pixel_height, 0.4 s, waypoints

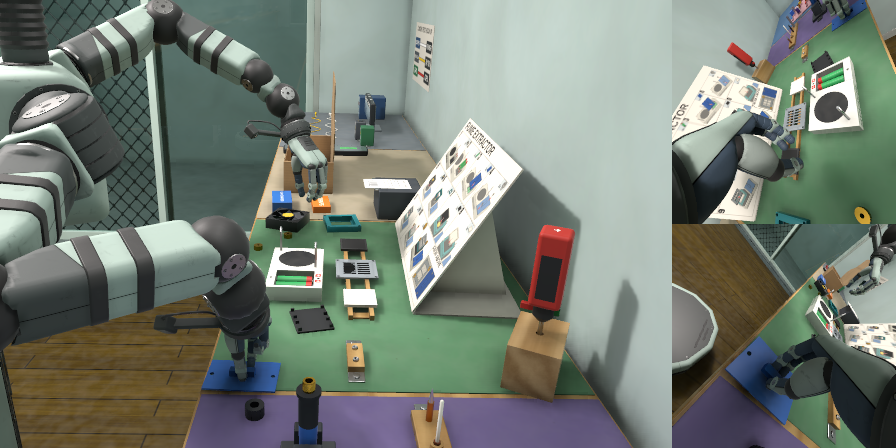R -113 477 664, 0 100 0, 4 0 100, 10, tips 13 28 106, 20 50 106, 5 51 105, -8 34 56. L -48 369 1113, 0 100 0, -68 0 74, 20, tips 12 -23 105, 20 -55 106, 5 -56 105, -9 -34 56. Base. Camera 495, 1 36 93, 100 -3 0

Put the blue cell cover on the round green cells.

R245354031500500500491t502520492i498488496m500493497r500500496 L306193126500500500501t500500499i500500499m500500500r500500500 B500500500
